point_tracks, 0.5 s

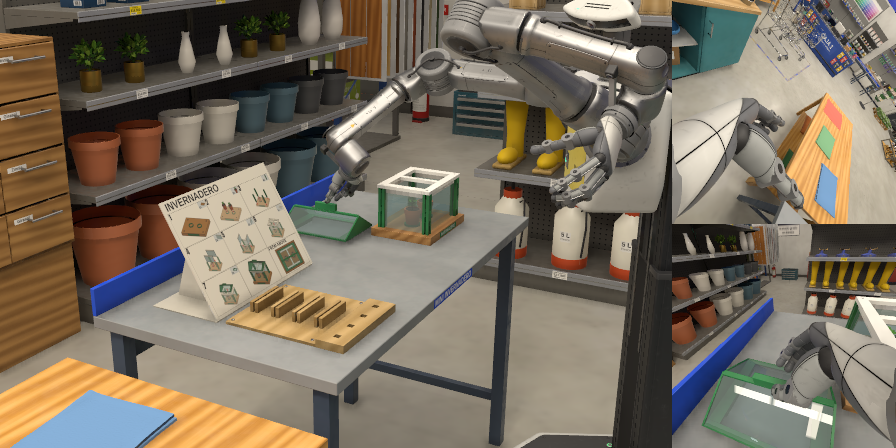R -11 -80 2594, -49 69 53, 49 -29 82, 28, tips 15 29 134, 25 72 135, 7 73 135, -11 43 72. L 361 -95 1508, -93 33 15, -13 -69 71, 104, tips 9 10 133, 25 -112 135, 6 -113 135, -11 -113 131. Base. Camera 865, -1 -95 -32
0: (351.8, 166.3, 2.530)
1: (327.2, 197.9, 2.574)
2: (335.2, 193.6, 2.614)
3: (0.015, 0.029, 0.134)
4: (0.025, 0.072, 0.135)
5: (0.007, 0.073, 0.135)
6: (-0.011, 0.043, 0.072)
10: (615.1, 143.3, 1.490)
11: (535.8, 144.9, 1.552)
12: (557.7, 191.8, 1.464)
13: (0.009, 0.010, 0.133)
14: (0.025, -0.112, 0.135)
15: (0.006, -0.113, 0.135)
16: (-0.011, -0.113, 0.131)
base: (0.000, 0.000, 0.000)

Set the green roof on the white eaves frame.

0: (346.1, 174.4, 2.547)
1: (322.2, 205.4, 2.594)
2: (329.3, 201.5, 2.628)
3: (0.015, 0.034, 0.133)
4: (0.026, 0.070, 0.135)
5: (0.007, 0.069, 0.134)
6: (-0.011, 0.043, 0.071)
10: (614.9, 143.3, 1.490)
11: (535.6, 144.9, 1.552)
12: (557.5, 191.7, 1.464)
